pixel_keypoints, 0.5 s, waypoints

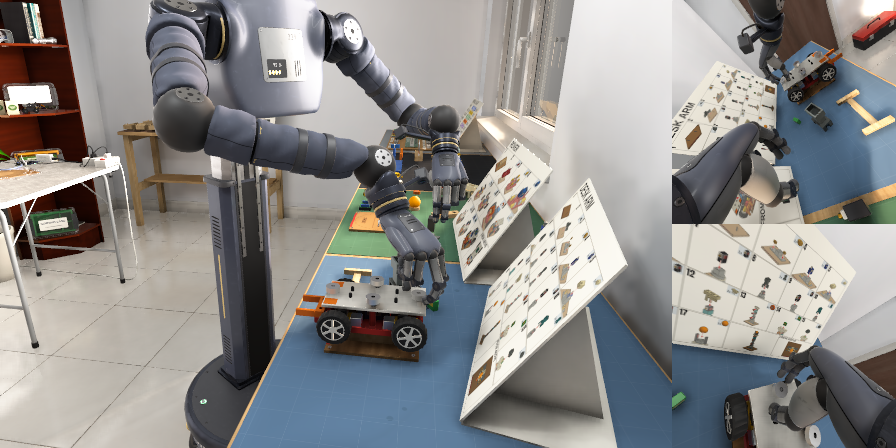R 139 111 774, -1 94 33, 61 27 -75, 37, tips 15 21 124, 24 73 125, 6 73 125, -10 40 63, -21 39 58. L 232 -25 1038, 0 94 33, 7 -33 94, 37, tips 14 -20 125, 23 -73 125, 7 -73 125, -10 -40 66, -21 -39 59. Base. Camera 1216, 0 -94 -33

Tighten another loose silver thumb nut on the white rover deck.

R586497497565595475596598522t500500500i500500500m500500500r500500503l500500501 L604405500599476503602489497t500500500r500500500l500500500 B500500500
